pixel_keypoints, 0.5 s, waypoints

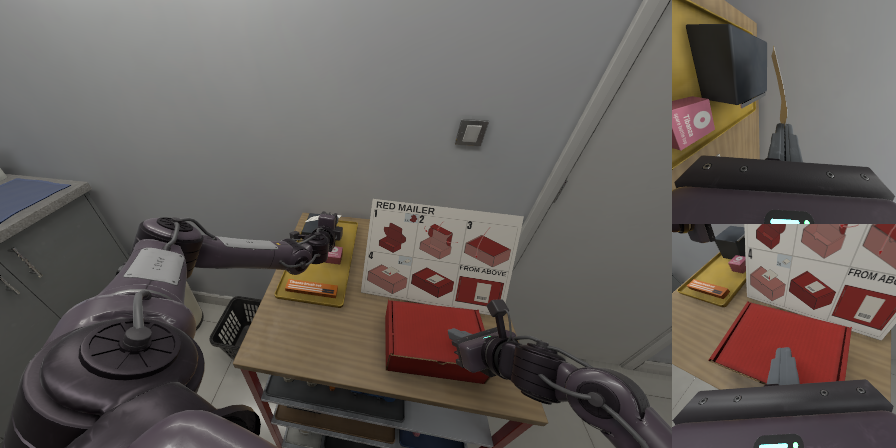R 271 252 625, -20 11 97, 96 -17 22, 0. L -4 -12 916, 24 -37 90, 6 -92 -40, 0. Base. Head 40 38. Camera 1570, 0 -79 -62

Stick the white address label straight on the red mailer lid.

R674630536631630525642628525 L487573285512540295511549298 B500500500 E499500
